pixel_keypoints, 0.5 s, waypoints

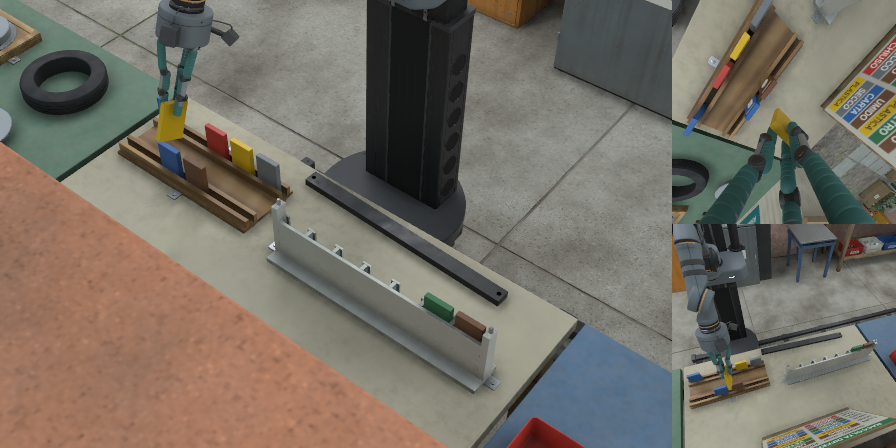R -314 -229 1899, -21 84 51, 67 50 -55, 19. Base. Camera 2254, -2 -69 -73

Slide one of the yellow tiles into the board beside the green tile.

R345234500332315499342326501 B499534500
